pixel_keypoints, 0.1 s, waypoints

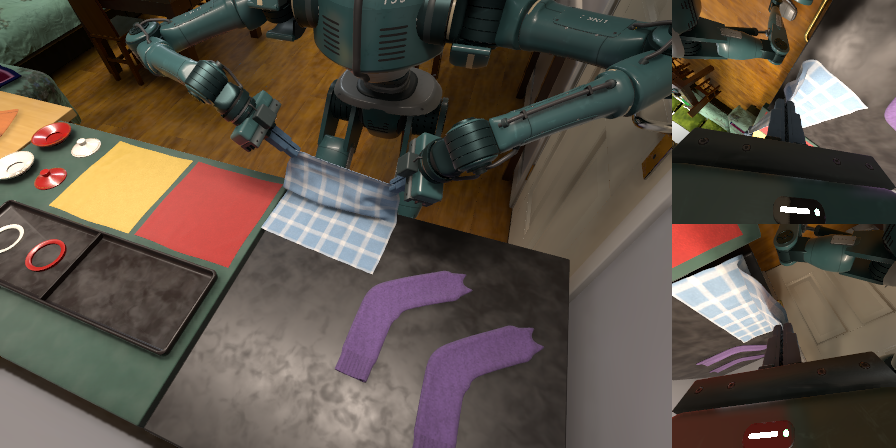R -93 -158 789, 70 49 52, 35 -87 35, 2. L 118 -74 715, -36 18 92, -14 96 -24, 2. Base. Camera 1414, -5 -60 -79

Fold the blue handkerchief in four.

R408316476454378480457368477 L601389476563429480563418479 B501500500
